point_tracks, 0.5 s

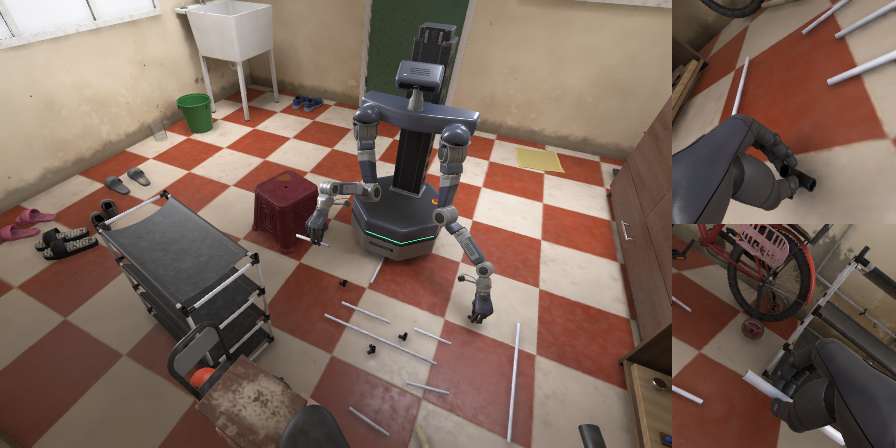R -75 77 1454, -4 88 47, -45 40 -80, 7, tips 15 35 124, 23 58 125, 6 57 125, -10 43 56, -22 42 51. L 639 432 1538, -1 75 67, 8 -66 74, 8, tips 15 -33 124, 24 -55 126, 6 -57 125, -10 -41 57, -22 -41 52. Base. Camera 1392, 1 -74 -67
0: (318.5, 216.0, 1.398)
1: (319.4, 239.1, 1.465)
2: (316.3, 241.9, 1.443)
3: (0.015, 0.035, 0.124)
4: (0.023, 0.058, 0.125)
5: (0.006, 0.057, 0.125)
6: (-0.010, 0.043, 0.056)
7: (-0.022, 0.042, 0.051)
10: (481.1, 301.3, 1.458)
11: (472.5, 313.9, 1.548)
12: (473.9, 319.2, 1.528)
13: (0.015, -0.033, 0.124)
14: (0.024, -0.055, 0.126)
15: (0.006, -0.057, 0.125)
16: (-0.010, -0.041, 0.057)
17: (-0.022, -0.041, 0.052)
base: (0.000, 0.000, 0.000)

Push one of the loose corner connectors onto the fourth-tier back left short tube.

0: (323.1, 221.5, 1.405)
1: (331.0, 244.5, 1.462)
2: (329.0, 246.9, 1.447)
3: (0.015, 0.049, 0.119)
4: (0.022, 0.052, 0.123)
5: (0.006, 0.048, 0.122)
6: (-0.011, 0.043, 0.056)
10: (478.9, 289.4, 1.414)
11: (470.2, 304.1, 1.501)
12: (471.0, 307.8, 1.486)
13: (0.016, -0.054, 0.116)
14: (0.022, -0.044, 0.122)
15: (0.005, -0.048, 0.120)
16: (-0.011, -0.042, 0.056)
17: (-0.022, -0.041, 0.051)
